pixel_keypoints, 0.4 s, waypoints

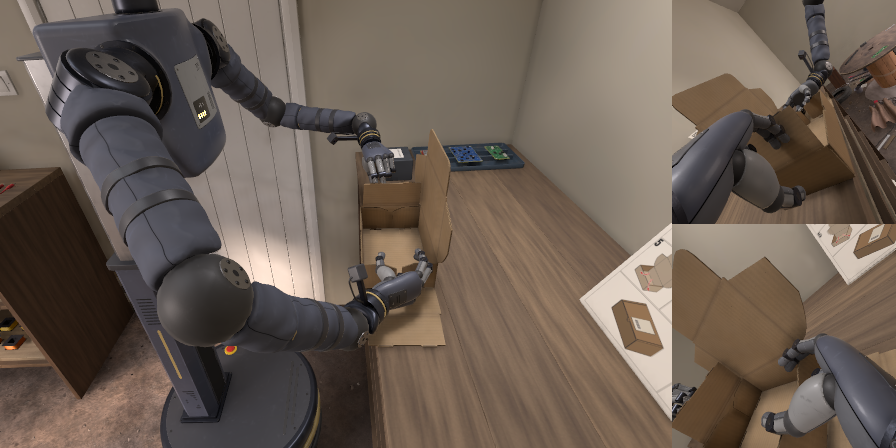R 137 71 788, 7 -49 87, 100 -1 -9, 60, tips 15 9 125, 24 85 126, 11 83 125, -10 41 66, -21 39 59. L 111 -93 990, 18 98 5, -7 -4 100, 57, tips 15 -11 125, 23 -83 125, 6 -83 125, -10 -40 66, -21 -39 60. Base. Camera 1439, -5 -83 -55

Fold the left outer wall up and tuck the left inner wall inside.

R569608503543552502584553503t499499500i500501500m494504500r500500500l500500500 L536386494542453499546452491t500500500i501498501m500500501r500500499l500500500 B500500500
